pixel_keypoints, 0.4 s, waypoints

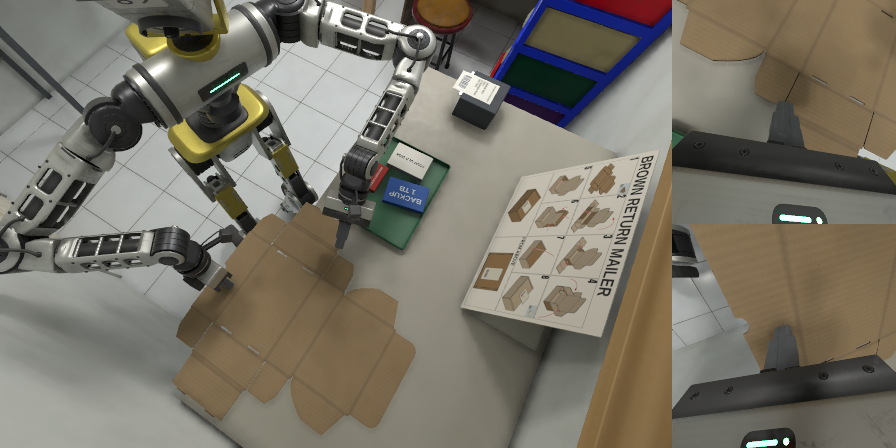R -265 146 825, 25 50 83, 80 38 -47, 0. L 11 46 827, -21 84 49, -95 -29 10, 0. Base. Camera 1702, 1 -35 -94

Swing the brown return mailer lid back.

R366563530391587528398595525 L554491491535555482544559482 B500500500
